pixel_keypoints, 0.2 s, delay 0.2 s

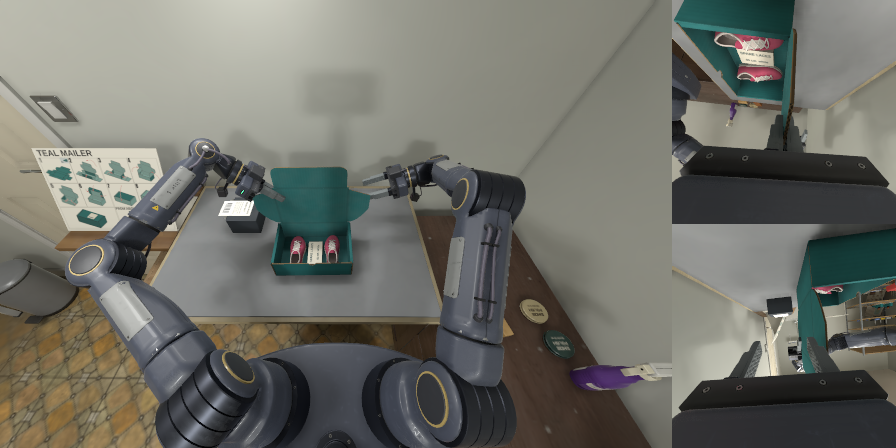R 105 -116 744, -94 24 24, 2 75 -66, 65. L -168 -84 685, 77 41 49, -2 -75 66, 2. Base. Head 0 50. Camera 1586, 0 -64 -77

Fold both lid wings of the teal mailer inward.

R566435487528438493531465483 L408429504445457500445461509 B500500500
